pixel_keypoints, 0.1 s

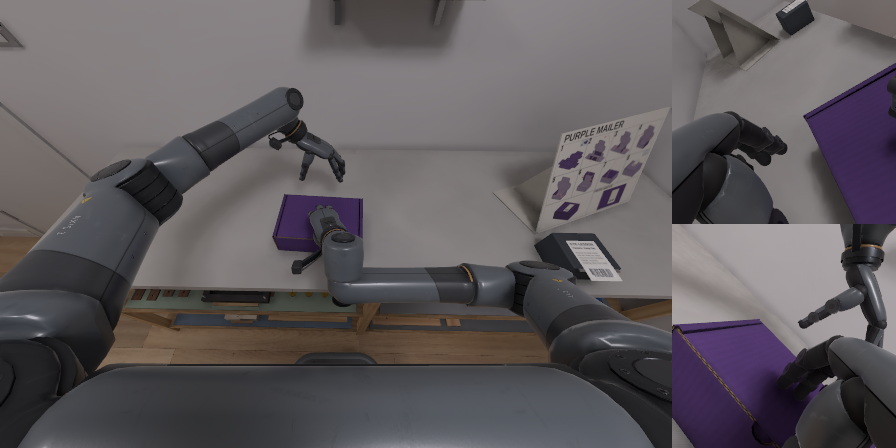R -44 26 619, -8 32 94, -25 -92 29, 72, tips 17 3 123, 28 91 125, 6 92 125, -17 91 121. L -45 -147 693, 1 65 76, -100 3 -2, 96, tips 17 13 122, 29 -105 124, 6 -107 124, -18 -107 121. Base. Head 0 55. Camera 1406, 0 -57 -82

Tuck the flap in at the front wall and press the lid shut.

R483479471487533467479481479t500500500i500500500m500499500r500500500 L482374501466428501503427501t500500500i500499500m500500500r500500500 B500500500
